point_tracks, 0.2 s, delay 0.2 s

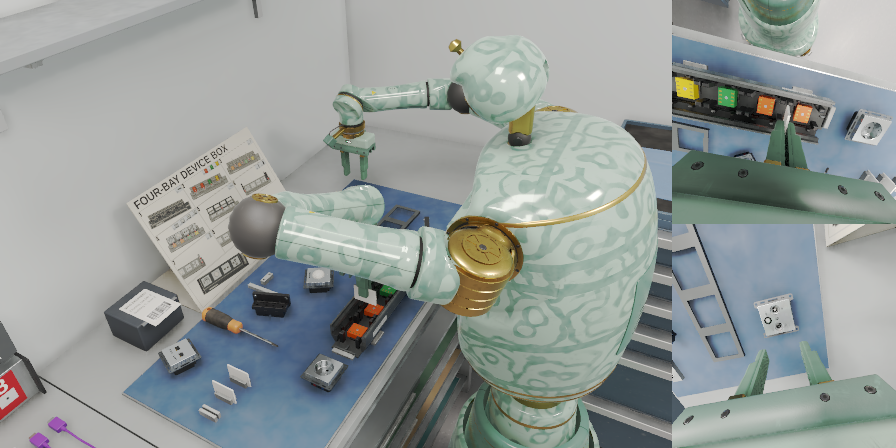R 54 -142 1598, 8 82 57, -85 -25 47, 44. L 60 137 1204, 7 82 57, -52 52 -68, 2. Base. Camera 904, -8 -82 -56
0: (351.6, 132.3, 1.529)
1: (364.4, 174.0, 1.583)
2: (344.6, 169.3, 1.613)
10: (361.2, 242.7, 1.136)
11: (361.3, 292.0, 1.197)
12: (366.4, 285.8, 1.212)
base: (0.000, 0.000, 0.000)

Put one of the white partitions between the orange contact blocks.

0: (351.6, 132.4, 1.530)
1: (364.4, 174.0, 1.583)
2: (344.6, 169.3, 1.613)
10: (360.7, 254.3, 1.154)
11: (361.5, 302.2, 1.214)
12: (366.0, 296.5, 1.228)
